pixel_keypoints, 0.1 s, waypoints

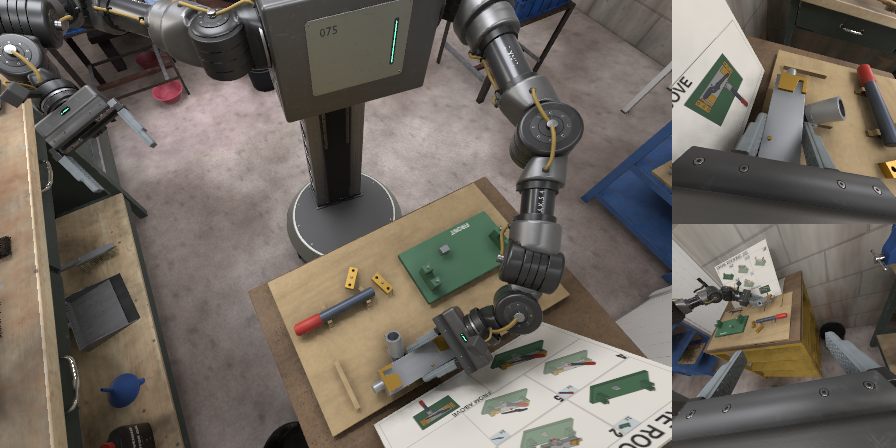R -375 -106 577, 66 74 15, -74 67 -8, 110. L 169 273 656, -71 60 36, -45 -78 43, 48. Camera 752, -4 -46 -89

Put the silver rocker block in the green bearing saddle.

R233327500315372499257445500 L635660501575683496592724503
